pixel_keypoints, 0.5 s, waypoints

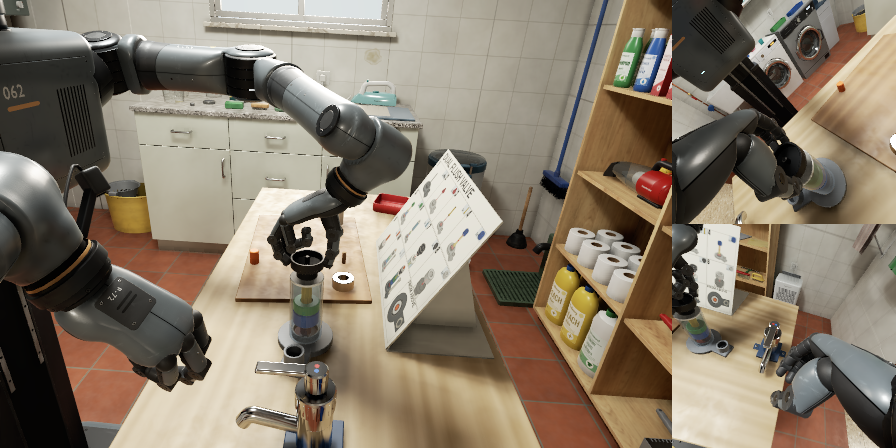R -181 141 458, -17 67 72, 95 32 -7, 22, tips 17 28 124, 25 66 125, 6 66 125, -13 40 67. L -47 54 705, -5 91 42, 97 13 -19, 51, tips 18 -13 124, 27 -80 125, 6 -80 124, -14 -43 56. Base. Camera 520, 5 -91 -42

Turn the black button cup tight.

R318603501313683501351705500t500500500i500501500m500500500r500500500 L472443499496554491448539507t500508500i501493500m500491500r500502507 B500500500
